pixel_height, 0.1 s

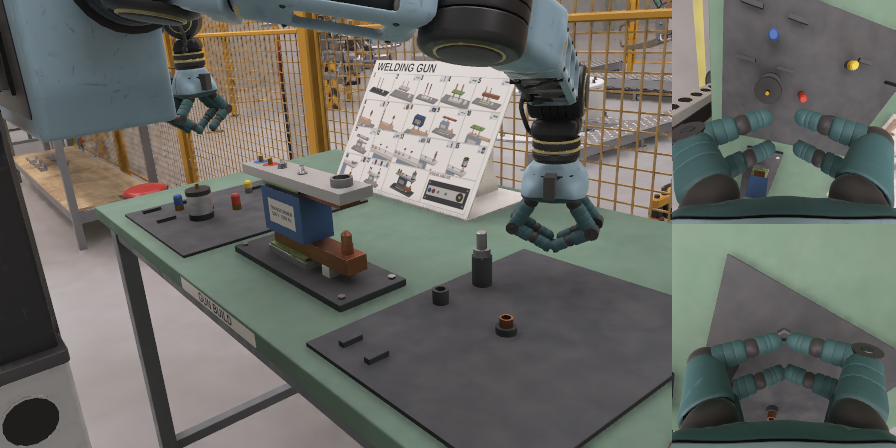R 273 345 787, 0 100 0, 89 0 -45, 3, tips 19 -9 109, 19 10 109, -19 7 108, -19 -6 108. L -290 216 1211, 0 100 0, 64 0 77, 18, tips 19 17 109, 19 -17 109, -19 -16 109, -19 17 109. Base. Camera 381, -3 33 94, 100 9 0

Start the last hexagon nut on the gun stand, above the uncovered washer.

R512224074500463500497t500502499i500496497m500498499r500502498 L201135165500500500499t500500500i500500500m500501499r500499500 B500500500
